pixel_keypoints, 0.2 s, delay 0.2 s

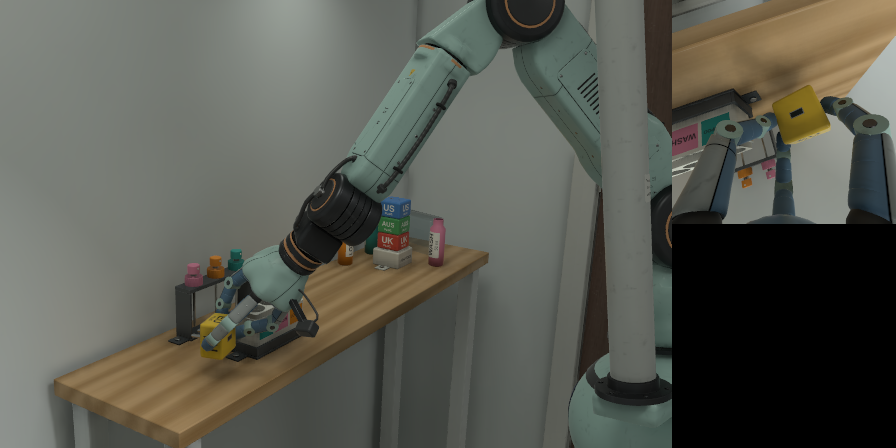R -153 144 1076, -65 65 39, -75 -49 -44, 41, tips 0 -16 147, 47 27 148, -14 7 147. Camera 480, 3 -97 -25

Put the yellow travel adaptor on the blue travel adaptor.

R458492502424581510398570511t500502500i489494499m504502499
